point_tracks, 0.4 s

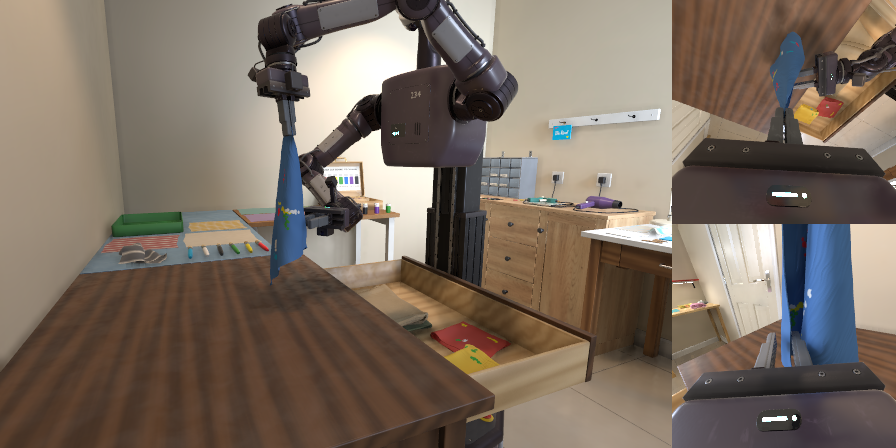R -69 -2 856, -44 16 -88, -90 -8 44, 21. L -103 -204 820, 11 99 7, 68 -12 72, 2. Base. Camera 451, 0 -99 -17
0: (329.0, 215.0, 0.962)
1: (312.9, 223.0, 0.847)
2: (297.2, 221.6, 0.865)
10: (281.3, 73.5, 0.812)
11: (291.8, 129.7, 0.827)
12: (284.0, 129.2, 0.812)
base: (0.000, 0.000, 0.000)

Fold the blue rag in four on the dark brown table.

0: (329.0, 224.4, 0.966)
1: (313.0, 233.6, 0.851)
2: (297.4, 231.9, 0.870)
10: (281.3, 73.5, 0.812)
11: (291.5, 129.7, 0.827)
12: (284.3, 129.2, 0.812)
